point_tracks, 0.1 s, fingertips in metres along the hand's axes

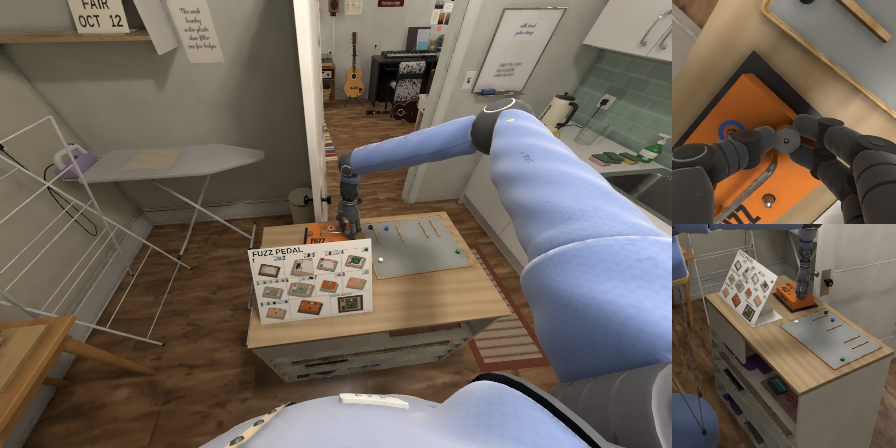R 53 33 1050, 0 68 73, 65 55 -52, 13, tips 0 -19 174, 15 18 177, -15 16 176. Base. Camera 869, 0 -68 -73
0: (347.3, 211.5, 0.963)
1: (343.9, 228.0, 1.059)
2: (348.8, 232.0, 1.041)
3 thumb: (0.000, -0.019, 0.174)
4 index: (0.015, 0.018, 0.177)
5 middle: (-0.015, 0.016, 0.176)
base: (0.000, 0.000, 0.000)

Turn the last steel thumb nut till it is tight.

0: (347.5, 211.6, 0.963)
1: (345.9, 228.6, 1.057)
2: (347.1, 231.7, 1.044)
3 thumb: (0.000, -0.011, 0.171)
4 index: (0.015, 0.012, 0.175)
5 middle: (-0.015, 0.010, 0.174)
